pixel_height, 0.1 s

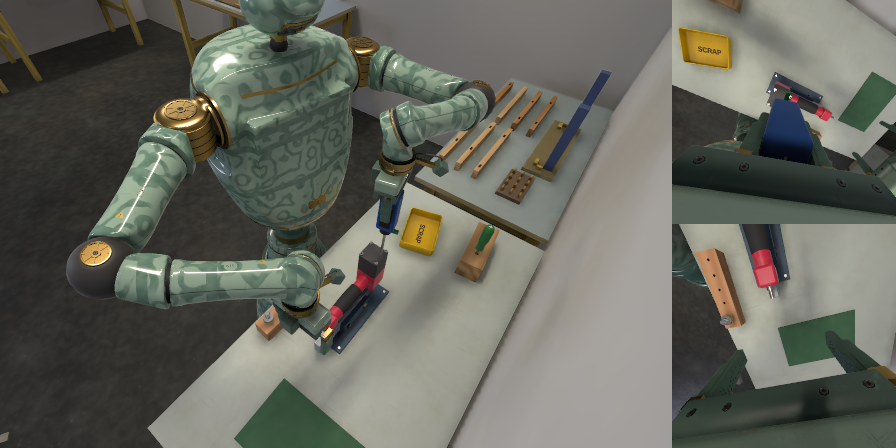R -53 715 325, -1 100 1, 78 1 -62, 110. L 131 573 546, 2 100 -2, -43 -1 -90, 42. Base. Camera 968, 2 75 66, 100 -2 0

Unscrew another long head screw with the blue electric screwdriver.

R303330252 L384215391500500500490 B500500500
